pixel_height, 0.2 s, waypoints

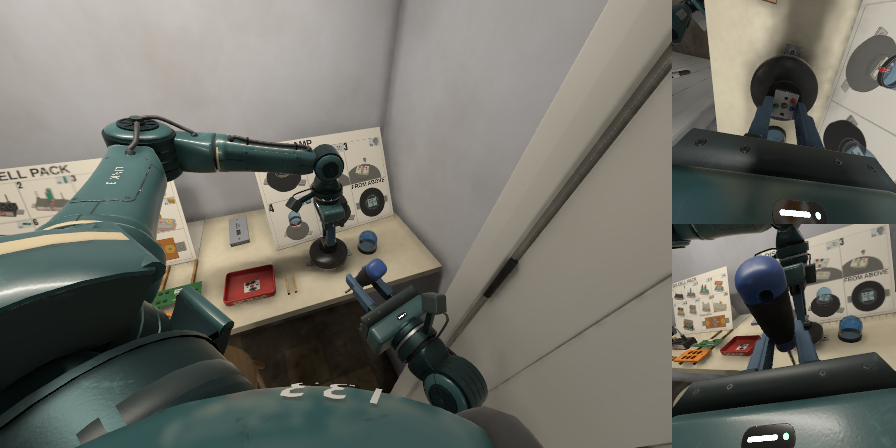R 45 355 263, -54 0 84, 84 0 54, 27. L -20 410 436, 0 100 -1, -31 1 95, 30. Base. Head 33 40. Camera 495, 0 64 77, 100 0 0

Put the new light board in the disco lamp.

R358276140500500500473 L327238077500500500495 B500500500
